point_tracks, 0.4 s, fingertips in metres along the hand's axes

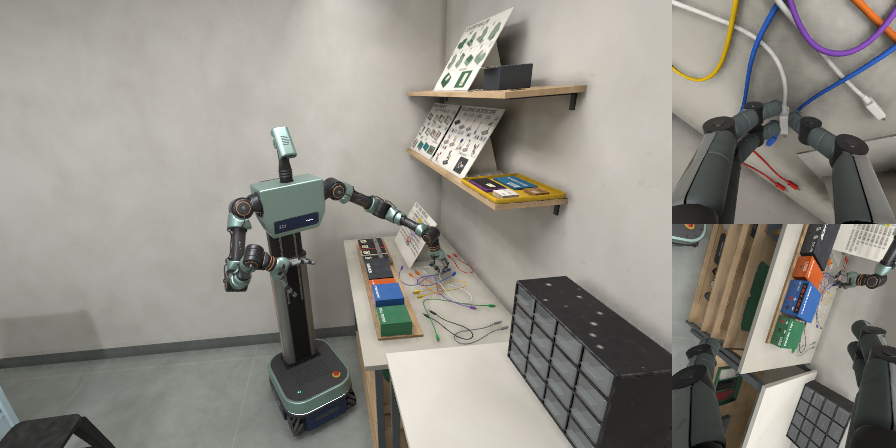R -137 219 1420, 72 42 55, 46 -88 8, 126, tips 0 -75 146, 12 74 147, -12 74 147. L 567 249 1888, 35 82 45, -80 2 59, 4, tips 0 11 145, 12 -10 146, -12 -10 147. Base. Camera 1800, -8 -93 -35
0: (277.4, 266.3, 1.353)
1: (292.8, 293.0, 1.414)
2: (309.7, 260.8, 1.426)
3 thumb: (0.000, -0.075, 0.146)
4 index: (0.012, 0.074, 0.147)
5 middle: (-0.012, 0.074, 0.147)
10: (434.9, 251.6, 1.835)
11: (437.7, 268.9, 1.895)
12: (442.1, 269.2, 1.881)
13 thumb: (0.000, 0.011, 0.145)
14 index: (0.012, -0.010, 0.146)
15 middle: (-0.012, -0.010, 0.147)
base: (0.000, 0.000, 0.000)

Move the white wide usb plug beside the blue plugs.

0: (277.4, 266.4, 1.353)
1: (292.9, 293.0, 1.414)
2: (309.7, 260.8, 1.426)
10: (435.4, 252.1, 1.837)
11: (439.6, 269.8, 1.891)
12: (442.9, 270.3, 1.877)
13 thumb: (0.000, 0.005, 0.143)
14 index: (0.012, -0.004, 0.144)
15 middle: (-0.012, -0.004, 0.144)
